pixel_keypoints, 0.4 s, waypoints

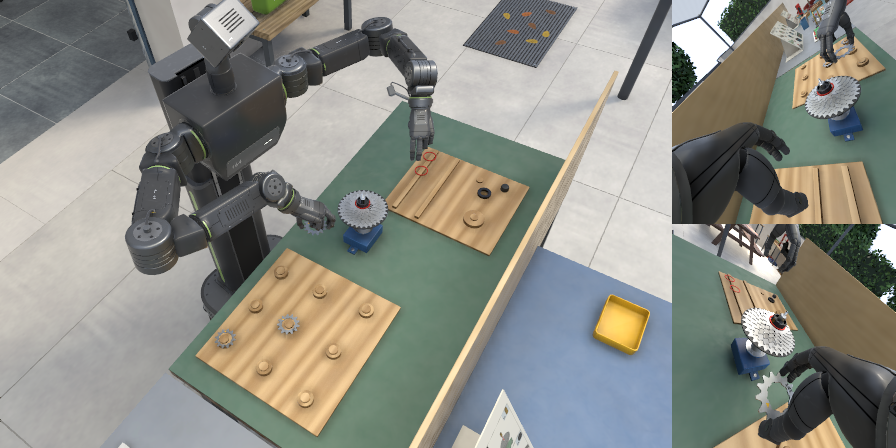R -55 2 1419, 6 61 79, 100 -7 -2, 57, tips 13 5 104, 20 74 105, 5 74 105, -8 34 51, -18 34 47. L 215 -205 1495, 5 62 78, 2 -78 62, 49, tips 13 -8 104, 20 -70 105, 5 -70 106, -9 -33 56, -18 -32 50. Base. Camera 1259, -4 -62 -78

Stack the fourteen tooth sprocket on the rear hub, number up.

R504409484495457487519458483t500504500i500498500m500497500r500500500l500500500 L580336500576372502578401499t500500500i500500500m500500500r500500500l500500500
